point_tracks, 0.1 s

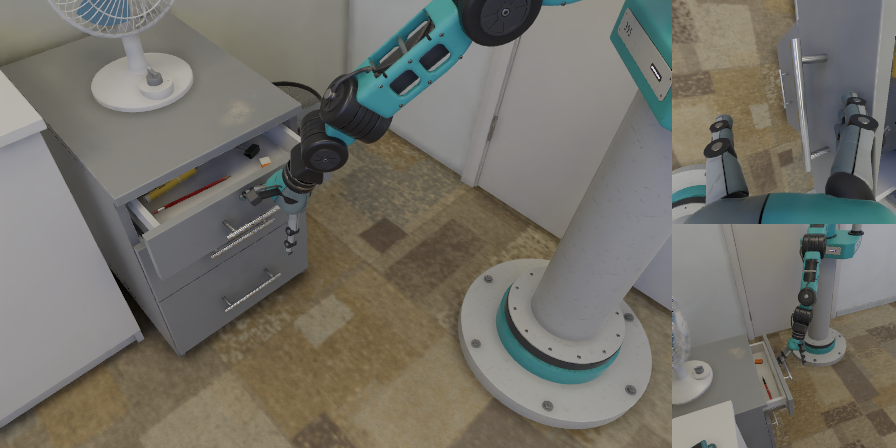R -119 -7 969, -45 53 72, -56 -79 23, 106, tips 0 -64 122, 19 64 123, 0 63 123, -19 63 123. Camera 763, 1 -67 -74
0: (295.6, 180.6, 0.882)
1: (288.4, 246.6, 0.954)
2: (251.7, 192.1, 0.983)
3: (0.000, -0.064, 0.122)
4: (0.019, 0.064, 0.123)
5: (0.000, 0.063, 0.123)
6: (-0.019, 0.063, 0.123)

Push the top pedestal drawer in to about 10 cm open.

0: (295.0, 179.5, 0.883)
1: (287.6, 245.4, 0.956)
2: (251.1, 190.9, 0.985)
5: (0.000, 0.065, 0.122)
6: (-0.019, 0.066, 0.121)
